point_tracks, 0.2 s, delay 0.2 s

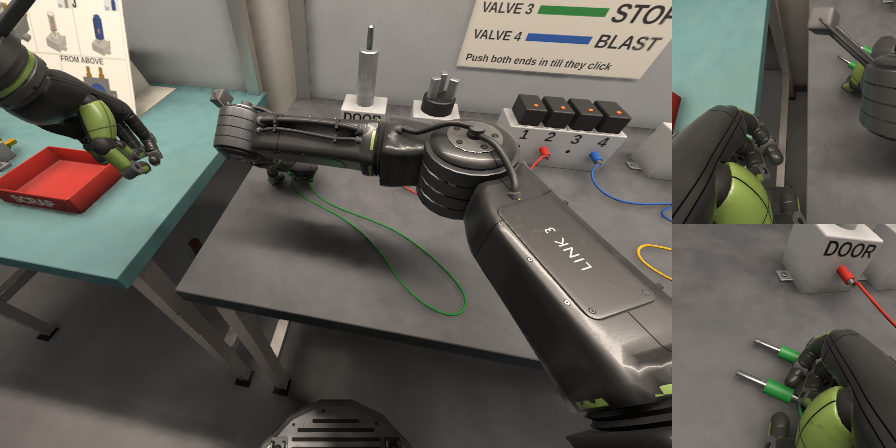R -102 -104 609, -21 43 88, 78 -47 42, 13, tips 17 27 106, 17 67 107, 6 43 74, -10 40 66, -21 39 59. L -246 -70 376, 42 75 51, 22 46 -86, 13, tips 17 -27 106, 17 -66 108, 6 -43 74, -10 -41 66, -22 -39 59. Base. Head 0 49. Camera 391, 0 -65 -76
0: (292.6, 137.6, 0.504)
1: (281.9, 178.8, 0.602)
2: (294.6, 172.8, 0.616)
3: (0.017, 0.027, 0.106)
4: (0.017, 0.067, 0.107)
5: (0.006, 0.043, 0.074)
6: (-0.010, 0.040, 0.066)
7: (-0.021, 0.039, 0.059)
10: (74.0, 81.3, 0.315)
11: (149.0, 174.8, 0.362)
12: (157.2, 167.6, 0.390)
13: (0.017, -0.027, 0.106)
14: (0.017, -0.066, 0.108)
15: (0.006, -0.043, 0.074)
16: (-0.010, -0.041, 0.066)
17: (-0.022, -0.039, 0.059)
base: (0.000, 0.000, 0.000)
head: (0.000, 0.856)

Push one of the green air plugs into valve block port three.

0: (292.1, 140.1, 0.507)
1: (283.4, 179.7, 0.608)
2: (292.3, 175.5, 0.617)
3: (0.018, 0.035, 0.104)
4: (0.019, 0.058, 0.105)
5: (0.006, 0.043, 0.072)
6: (-0.010, 0.041, 0.064)
7: (-0.021, 0.039, 0.058)
10: (74.2, 81.3, 0.315)
11: (149.1, 174.7, 0.362)
12: (157.3, 167.5, 0.391)
14: (0.017, -0.066, 0.107)
15: (0.006, -0.044, 0.073)
17: (-0.021, -0.039, 0.059)
head: (-0.002, 0.854)
